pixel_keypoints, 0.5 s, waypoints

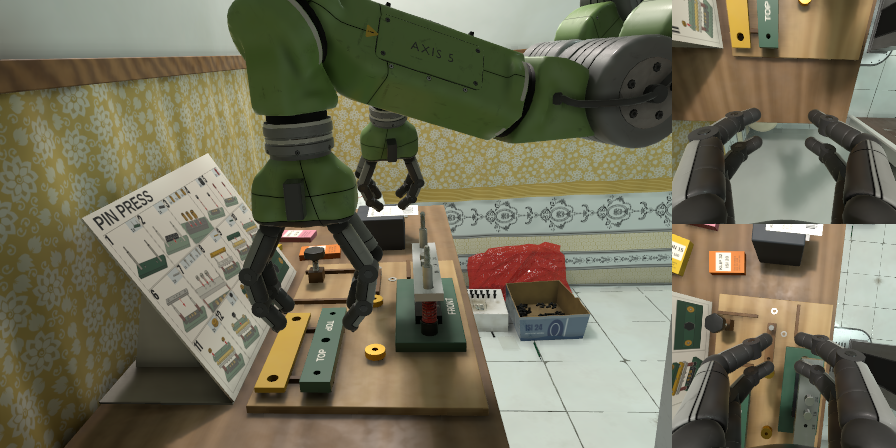R 95 -47 897, 8 79 61, 100 -8 -2, 24, tips 18 -20 147, 18 20 147, -18 20 146, -18 -20 146. L -18 80 489, 8 95 31, 99 -4 -14, 52, tips 18 34 147, 18 -34 147, -18 -34 146, -18 34 147. Base. Camera 420, -9 -95 -31

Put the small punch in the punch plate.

R535432589525511582548509582t500500500i500500500m500501500r500499500 L467442500519622499442623500t500501500i500500500m500500500r500500500 B500500500
